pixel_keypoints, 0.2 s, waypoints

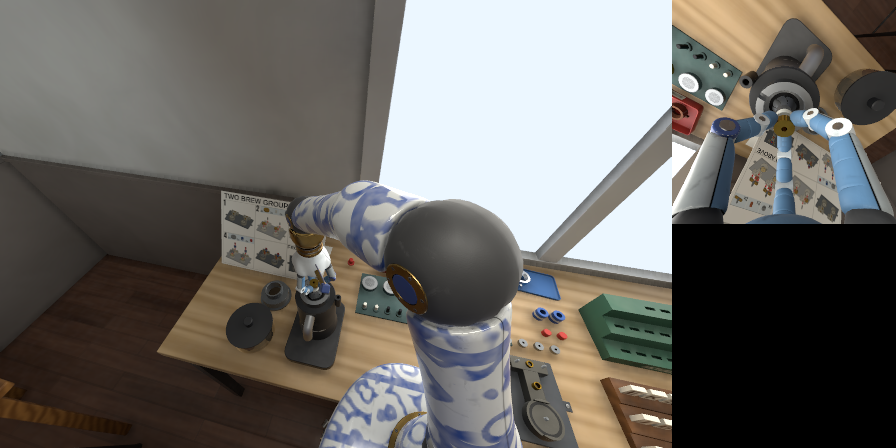R -58 158 662, 1 70 72, -99 -8 8, 18, tips 0 -17 146, 15 8 146, -15 9 146. Base. Camera 846, 0 -70 -71

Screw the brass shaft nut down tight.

R474546498481589495474582504t500513494i482491490m516489490 B500500500
